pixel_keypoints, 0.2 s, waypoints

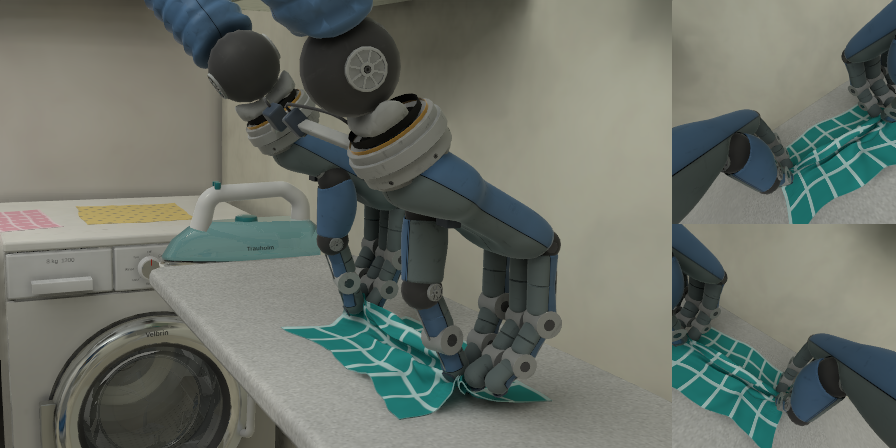R 126 132 767, -2 98 18, 92 -5 39, 0, tips 29 67 194, 37 90 198, 6 78 198, -22 81 194. L 30 88 984, -2 98 18, -92 5 -40, 0, tips 28 -66 198, 38 -90 199, 6 -81 200, -22 -80 194. Camera 1189, 3 -98 -18

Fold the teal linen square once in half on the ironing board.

R624490491608673490625670490t501522491i499484494m501493496r500500500 L518440491507583491523581491t503465484i499517493m502511494r499500500
